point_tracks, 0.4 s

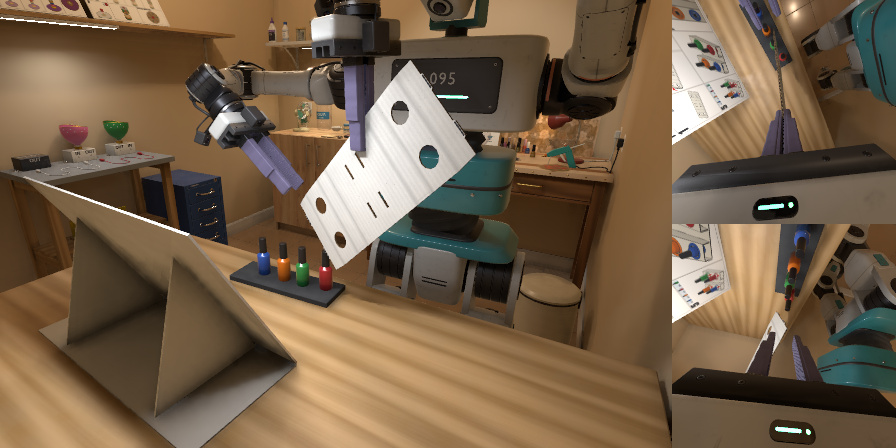R -87 -77 754, 64 76 -8, 43 -28 86, 32. L 38 -123 593, 5 94 34, 75 -26 60, 2. Camera 413, 0 -94 -35
0: (249.7, 136.0, 0.763)
1: (281.8, 185.6, 0.731)
2: (296.3, 180.3, 0.776)
10: (357.5, 54.5, 0.552)
11: (365.3, 140.2, 0.600)
12: (354.7, 142.2, 0.587)

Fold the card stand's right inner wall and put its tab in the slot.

0: (260.0, 156.4, 0.759)
1: (284.9, 210.3, 0.723)
2: (303.8, 202.5, 0.755)
10: (346.4, 56.9, 0.547)
11: (358.0, 142.1, 0.598)
12: (349.3, 144.8, 0.585)
